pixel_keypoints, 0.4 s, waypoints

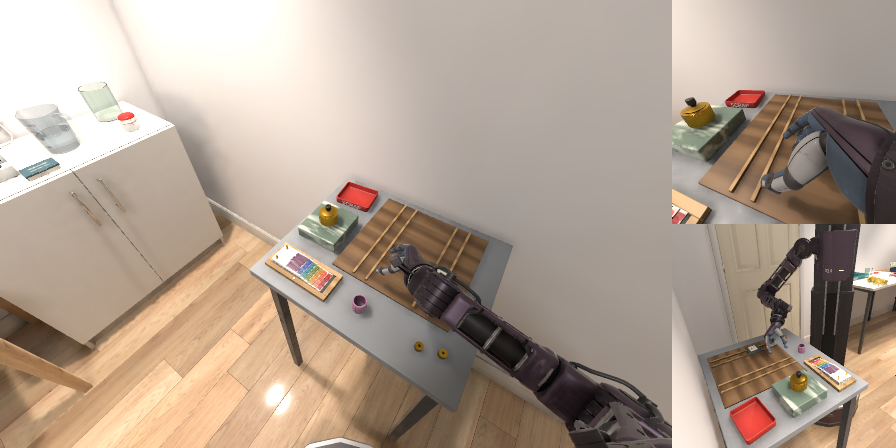R 121 86 675, -57 19 80, 58 -60 56, 38, tips 13 5 104, 12 74 105, 5 37 62, -8 34 55, -18 33 50. Base. Head -10 47. Camera 1388, 0 -69 -73

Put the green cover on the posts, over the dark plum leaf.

R660557486604573490612551484t500500500i500500500m500500500r500500499l500500500 B500500500
